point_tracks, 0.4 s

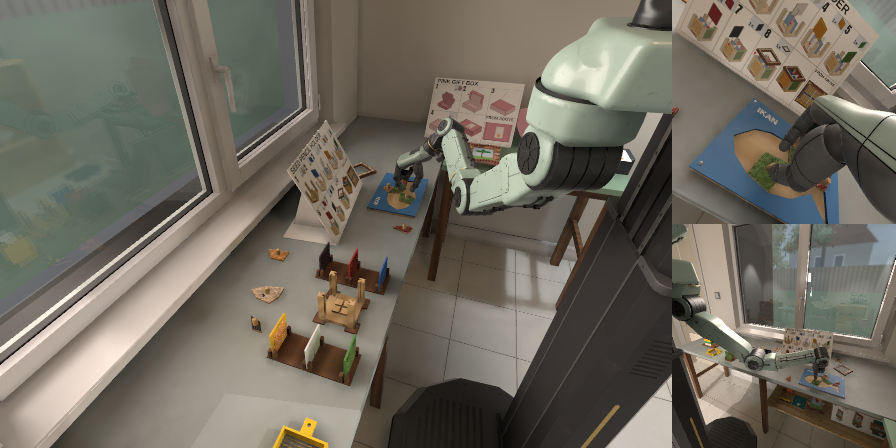R 265 -140 1394, 2 81 59, -94 -19 29, 12, tips 19 34 148, 21 78 150, 8 52 89, -13 49 79. Base. Camera 779, -2 -81 -59
0: (408.6, 156.9, 1.323)
1: (409.6, 186.6, 1.389)
2: (401.2, 185.2, 1.398)
3: (0.019, 0.034, 0.148)
4: (0.021, 0.078, 0.150)
5: (0.008, 0.052, 0.089)
6: (-0.013, 0.049, 0.079)
base: (0.000, 0.000, 0.000)

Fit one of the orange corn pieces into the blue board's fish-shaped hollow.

0: (398.7, 156.2, 1.267)
1: (400.2, 187.5, 1.331)
2: (392.0, 185.5, 1.344)
4: (0.020, 0.078, 0.150)
5: (0.008, 0.052, 0.090)
